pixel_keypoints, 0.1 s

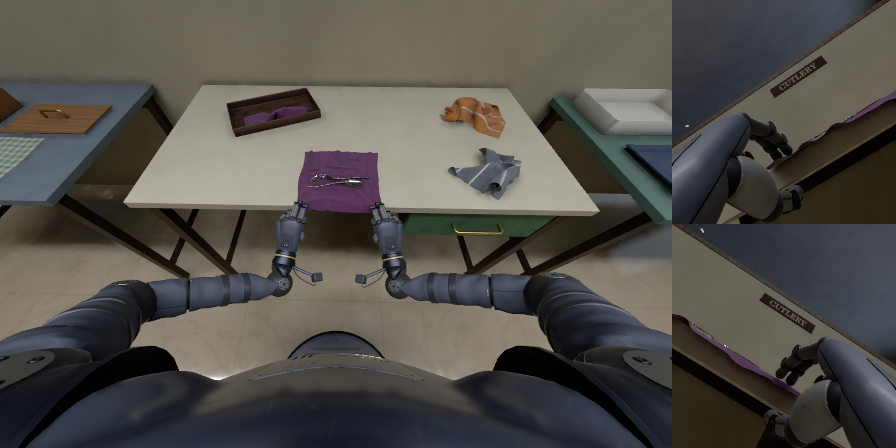R 120 -28 705, -16 -59 79, -6 -80 -60, 37, tips 16 23 124, 24 75 125, 6 75 125, -10 40 65, -21 39 58. L -102 -32 708, 17 -59 79, -6 80 60, 36, tips 15 -23 124, 23 -74 125, 6 -75 125, -10 -40 65, -21 -39 58. Base. Head 0 57. Camera 1403, 0 -54 -84

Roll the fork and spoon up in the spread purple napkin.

R550523505537493496537475502t500501500i500498500m500499500r500500500l500500500 L454520504467491496467473502t499500501i500501500m500502500r499500501l501500501 B500500500
